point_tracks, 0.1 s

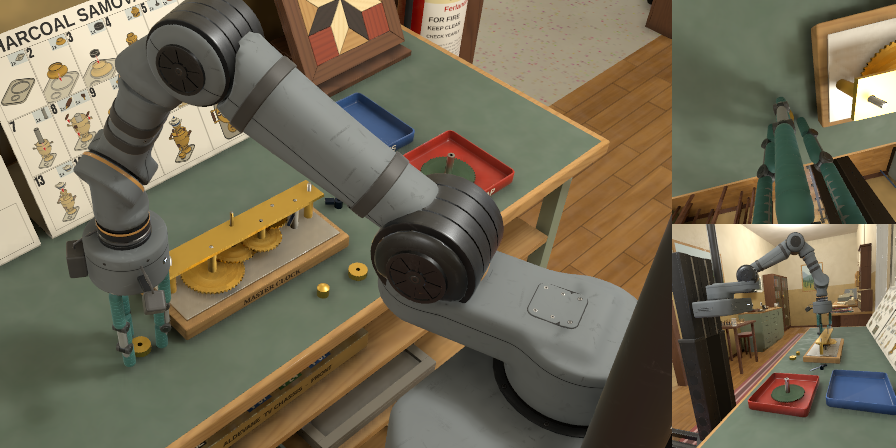R -262 155 1284, -5 74 67, 31 -63 71, 42. Base. Camera 1017, 5 -74 -67
0: (129.9, 276.6, 1.203)
1: (127.4, 356.5, 1.261)
2: (148.7, 323.1, 1.306)
base: (0.000, 0.000, 0.000)

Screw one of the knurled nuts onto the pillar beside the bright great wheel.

0: (130.2, 279.2, 1.206)
1: (131.4, 352.9, 1.272)
2: (145.4, 330.8, 1.301)
